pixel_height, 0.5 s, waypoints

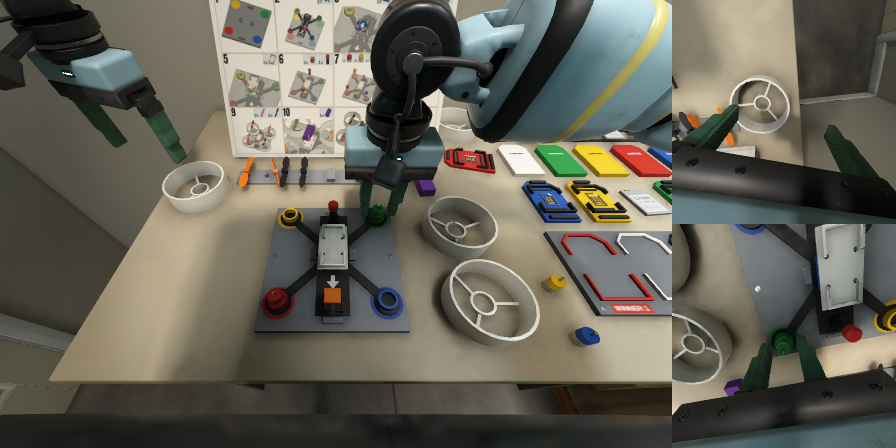R 66 279 253, -1 100 -1, -100 -1 0, 32. L -290 216 321, 0 100 0, -94 0 34, 110. Base. Head 0 52. Camera 317, 0 79 62, 100 0 0

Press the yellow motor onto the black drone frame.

R418200075 L144144101
